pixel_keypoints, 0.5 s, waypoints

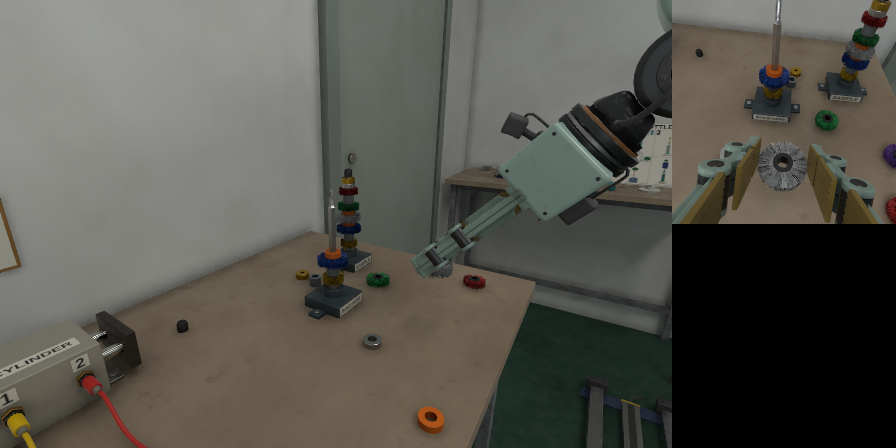R 159 47 553, -53 56 63, 62 -24 74, 56. Camera 351, -2 -95 -30

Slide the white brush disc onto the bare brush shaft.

R550331530497416577529410536
